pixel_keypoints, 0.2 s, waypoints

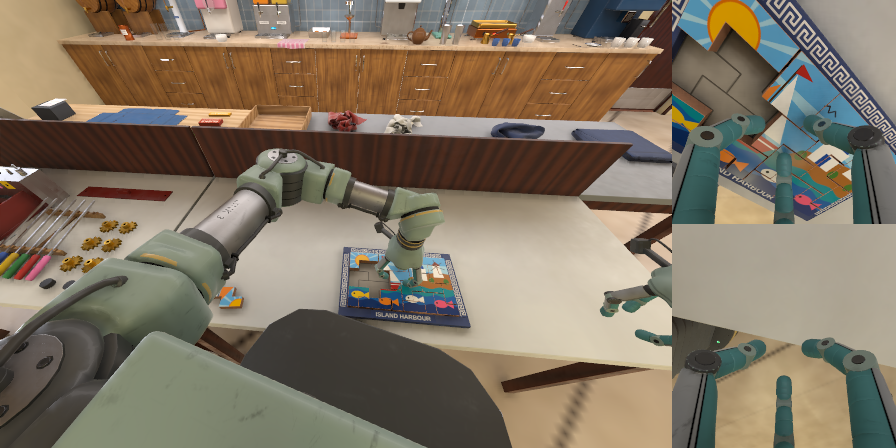R 571 181 437, 0 67 74, 94 26 -24, 44, tips 0 -30 146, 26 15 147, -26 15 146. L 168 136 618, 1 66 75, 37 -70 61, 48, tips 0 32 147, 27 -16 146, -29 -16 147. Base. Head 19 48. Camera 588, 0 -67 -75

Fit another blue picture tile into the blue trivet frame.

R859596500768627502812647499t500501500i500500500m500500500 L569531491562553496557588488t500501500i500499500m500500500 B500500500 E500500
